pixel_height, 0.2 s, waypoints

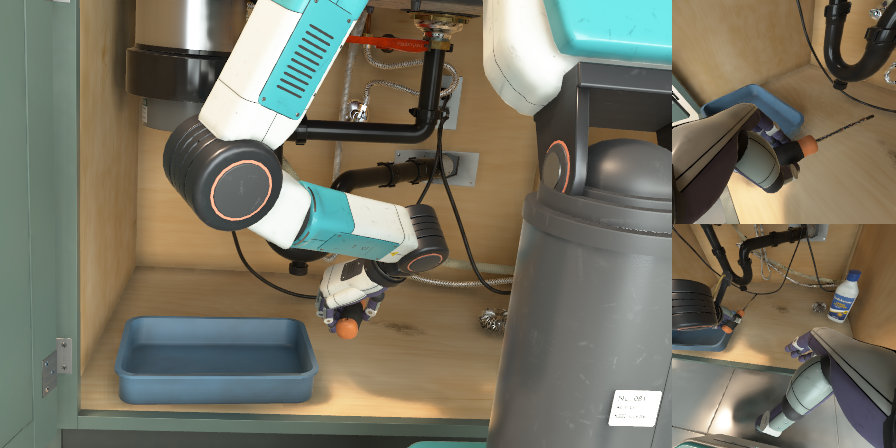R 307 303 843, -60 79 -17, 4 24 97, 93, tips 15 -10 122, 21 103 119, 4 105 123, -13 105 119, -28 102 98. L 62 415 1033, 16 85 49, 97 -6 -22, 26, tips 15 -25 122, 20 -66 123, 4 -67 122, -12 -66 120, -27 -66 107. Camera 530, 2 26 97, 100 -9 0

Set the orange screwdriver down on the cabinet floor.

R556302227499501502500 L385352055475500512485t501481494i500512497m500505498r500503499l500500500
